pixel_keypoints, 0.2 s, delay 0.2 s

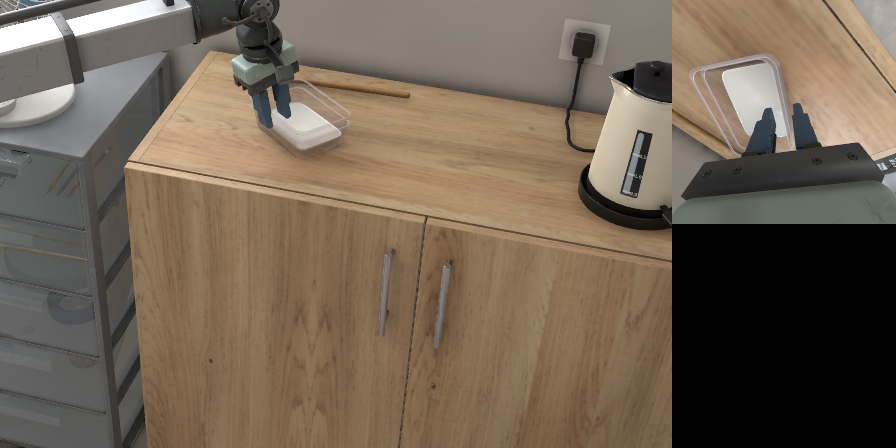R -102 -182 1832, 11 72 68, -79 48 -38, 26. Camera 1017, 4 -80 -60

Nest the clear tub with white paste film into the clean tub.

R423205482456280487414315478
